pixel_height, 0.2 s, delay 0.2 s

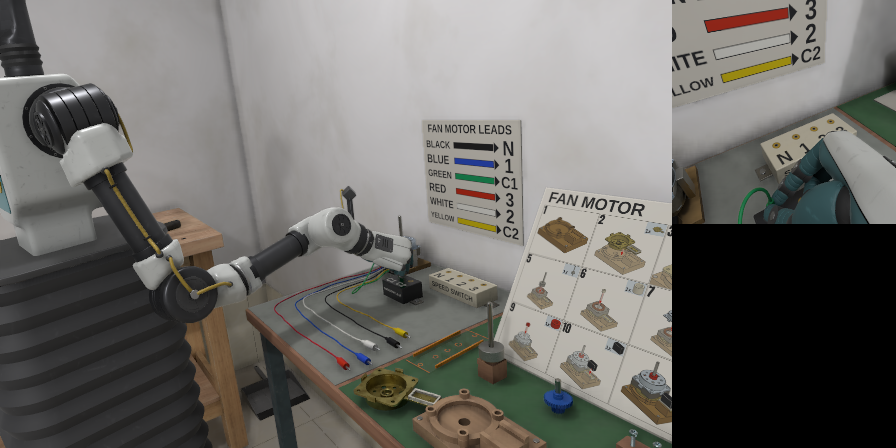R 98 409 1086, 18 75 63, 97 -1 -25, 0, tips 18 38 125, 17 53 126, 7 44 66, -10 42 59, -22 41 53. Base. Camera 480, -3 26 96, 99 12 0

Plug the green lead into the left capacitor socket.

R399265070499500502501t499502500i501499499m500500500r500500500l500500500 B500500500
